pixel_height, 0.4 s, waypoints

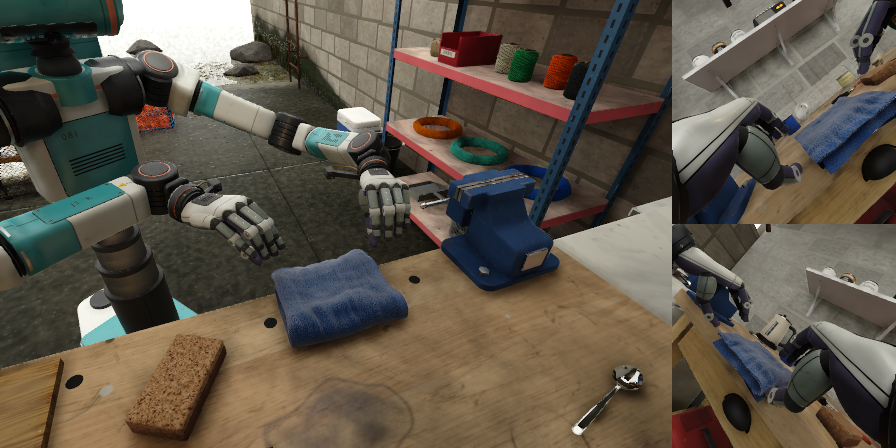R -105 360 429, 62 70 -36, 61 -72 -34, 47, tips 15 16 122, 21 79 123, 4 79 123, -12 79 119, -28 81 107. L 77 360 473, 6 69 -72, -5 73 68, 50, tips 15 -15 122, 21 -80 123, 4 -80 123, -13 -80 119, -28 -82 106. Camera 566, 1 58 82, 100 -2 0

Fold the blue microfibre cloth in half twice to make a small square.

R264250206500500500501t500500500r500500500l500500500 L377230207497503500501t500500500i500500500m500500500r500500500l500501501
